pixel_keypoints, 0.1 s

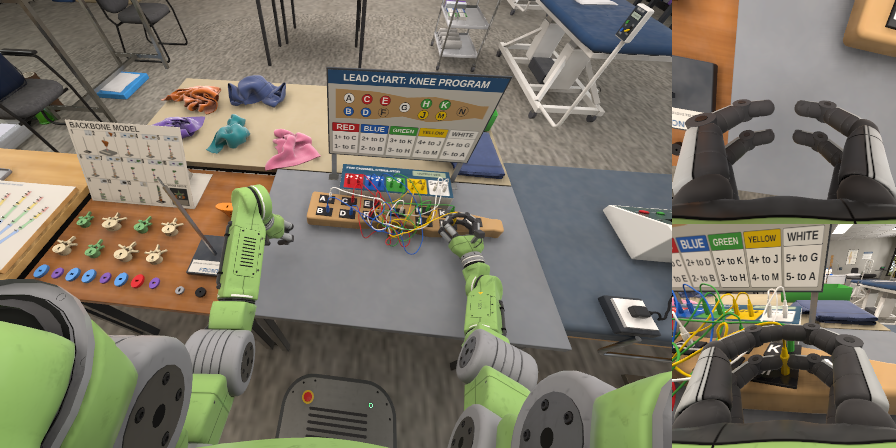R 386 -27 872, -6 -82 58, 100 -5 3, 0, tips 18 -6 130, 18 4 129, -18 10 129, -18 -9 129. L -188 43 826, -1 34 94, 100 -5 3, 19, tips 19 18 131, 18 -18 131, -18 -18 131, -18 18 131. Base. Camera 1544, 0 -58 -82

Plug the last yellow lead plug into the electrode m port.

R629533499614485500620485500t501517486i500474478m500474482r500525481 L429500501t500501500i500500500m500500500r500500500 B500500500
